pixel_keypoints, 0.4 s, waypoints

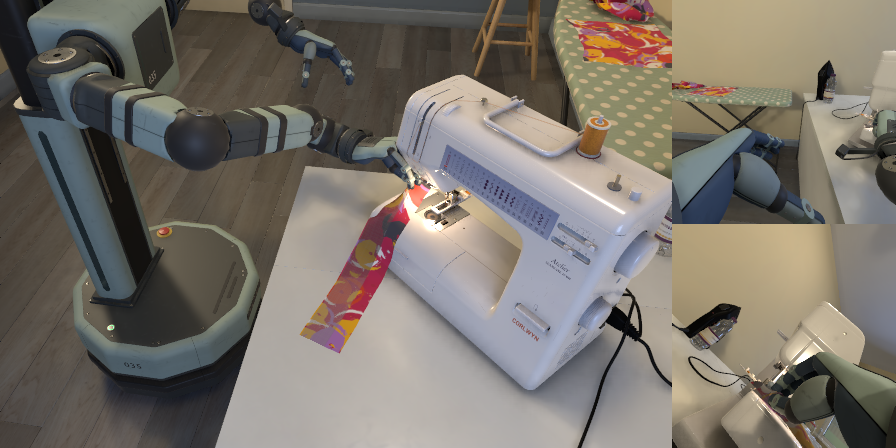R 140 -78 958, 66 75 2, 45 -37 -81, 0, tips 13 34 103, 17 45 105, 4 47 105, -11 42 102. L -17 -297 1131, 20 97 -10, -96 17 -23, 81, tips 13 10 103, 18 -89 104, 3 -89 105, -11 -90 102. Camera 1424, 0 -74 -67

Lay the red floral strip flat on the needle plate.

R591340539619425558629419555t500503499i500497499m500500499r500500500 L479204500467289500514281500
